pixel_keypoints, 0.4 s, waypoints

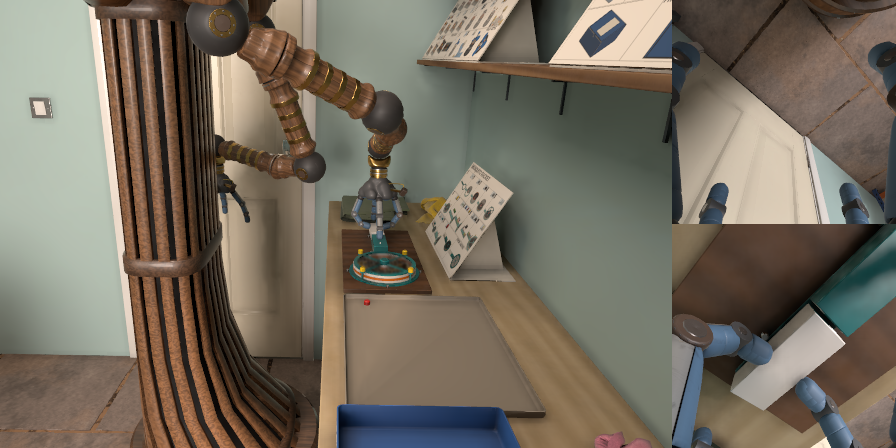R 140 16 1776, -2 97 23, -100 -2 -1, 38, tips 0 -28 163, 136 0 166, 1 29 162, -136 0 165. L -454 -23 1991, -2 95 31, -1 31 -95, 195, tips 0 110 179, 110 0 179, 0 -110 179, -110 0 179. Base. Camera 611, 2 -95 -31

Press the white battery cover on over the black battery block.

R541457501545509500533508501t500502499i500500500m500497499r500500500 L381445500376503500389478500 B500500500
